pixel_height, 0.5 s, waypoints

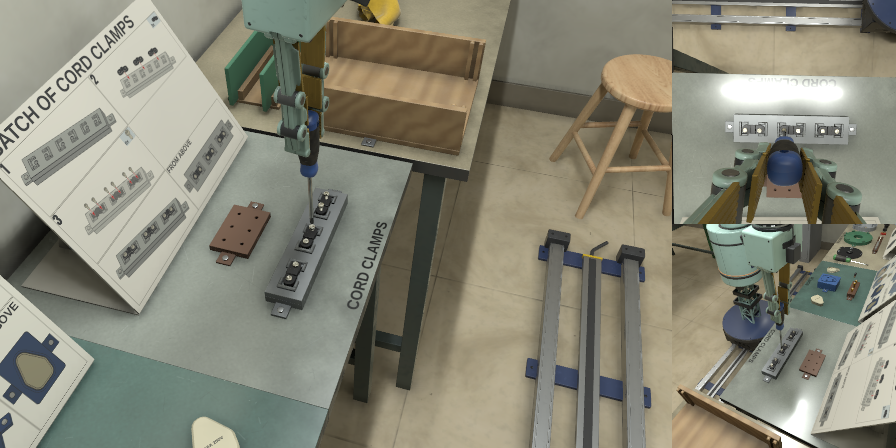R -41 506 672, 0 100 0, -40 0 -92, 32. Camera 726, 0 71 70, 100 0 0

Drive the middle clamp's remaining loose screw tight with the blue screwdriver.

R303130220500406500468
